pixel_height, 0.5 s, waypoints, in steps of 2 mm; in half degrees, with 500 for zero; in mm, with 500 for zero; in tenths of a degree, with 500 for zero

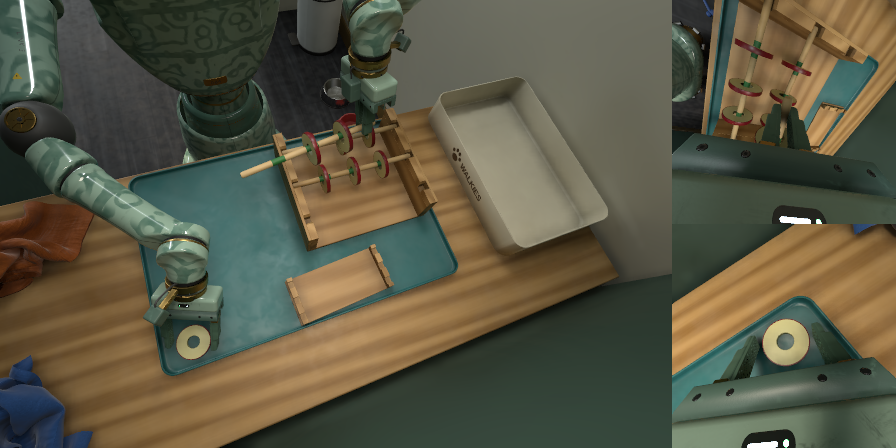R -195 706 0, -3 71 -71, -100 0 5, 75. L 123 539 408, 13 97 -23, 47 -26 -84, 10. Base. Camera 1527, 11 93 34, 99 -12 0

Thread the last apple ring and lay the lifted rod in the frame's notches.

R192340410500500500486 L363124494500500500490 B500500500
